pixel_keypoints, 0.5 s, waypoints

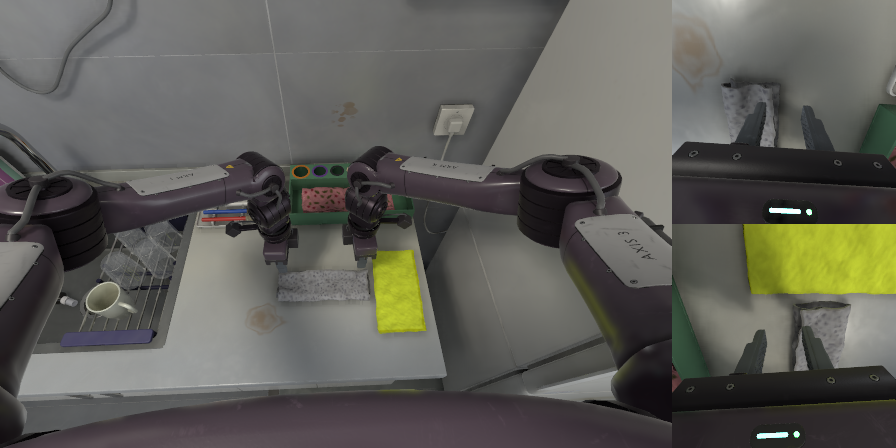R 59 77 796, 0 58 82, 10 81 -57, 40. L -129 87 790, 0 58 81, -1 -81 58, 40. Base. Camera 767, 0 -56 -83

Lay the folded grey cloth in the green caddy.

R527505482521528485527561487 L439510482448534486444567487 B500500500
